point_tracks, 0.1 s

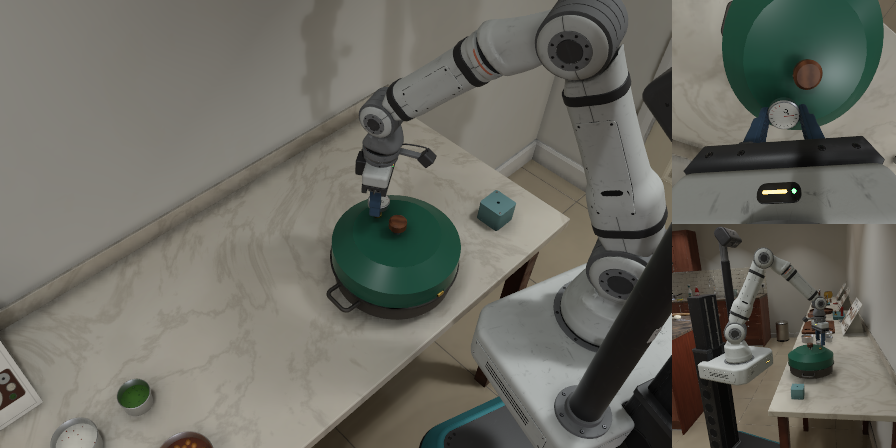R 83 -45 1304, 0 66 75, -25 72 -64, 42. Base. Camera 1128, 0 -66 -75
0: (379.9, 155.7, 1.214)
1: (380.0, 189.6, 1.323)
2: (373.5, 211.4, 1.284)
base: (0.000, 0.000, 0.000)

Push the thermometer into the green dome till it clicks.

0: (379.6, 160.9, 1.224)
1: (379.2, 195.8, 1.330)
2: (373.7, 214.1, 1.297)
